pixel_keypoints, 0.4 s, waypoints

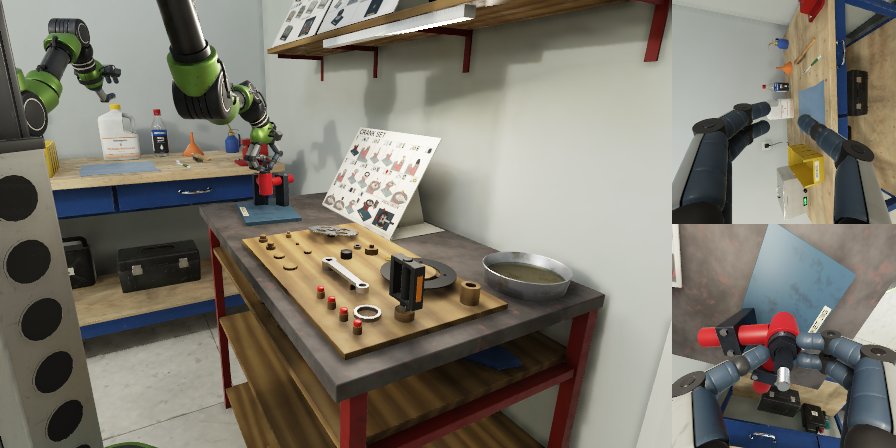R -224 -169 1311, 0 95 30, -63 23 -74, 26, tips 0 -23 130, 12 20 130, -12 19 131. L -724 -440 1332, -4 1 100, 0 100 -1, 30, tips 0 24 145, 12 -23 146, -12 -23 146. Base. Camera 1223, 1 -95 -30

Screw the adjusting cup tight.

R427363500432420495425422506t500509496i500496499m500495498 L256275500276309500276282500t500500500i500500500m500500500 B500500500
